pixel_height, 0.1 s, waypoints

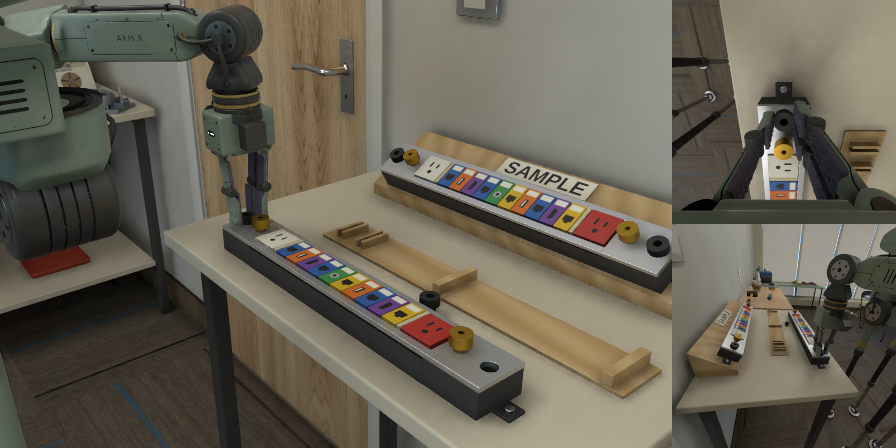R -138 379 926, 1 100 0, 80 -1 61, 22. Base. Camera 438, -1 40 92, 100 2 0

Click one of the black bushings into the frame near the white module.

R246217045500500500490 B500500500
